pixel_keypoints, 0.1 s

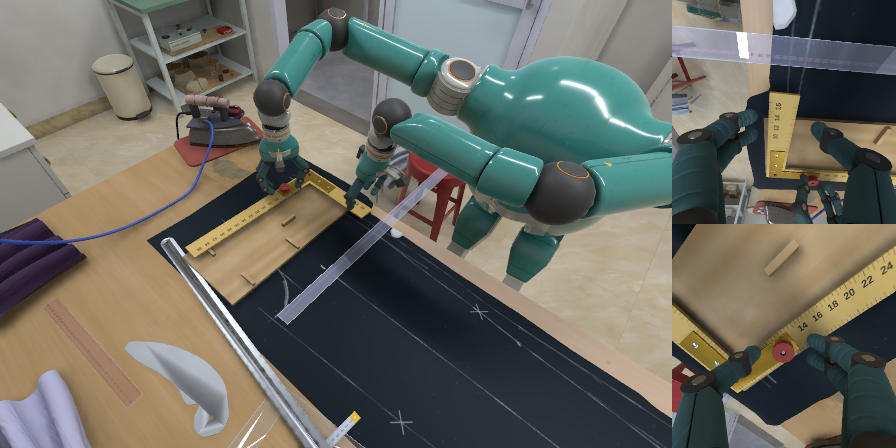R -130 -98 920, 0 67 74, -98 14 -13, 51, tips 0 -35 145, 12 33 146, -12 34 147. L 60 -66 866, -18 54 82, -65 56 -52, 59, tips 0 39 145, 12 -37 146, -12 -37 146. Base. Camera 672, 0 -66 -75

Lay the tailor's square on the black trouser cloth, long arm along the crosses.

R442381501462432511433448491t500500500i500501500m500501500 L540386469514456470536427475t500500500i500500500m500500500 B500500500
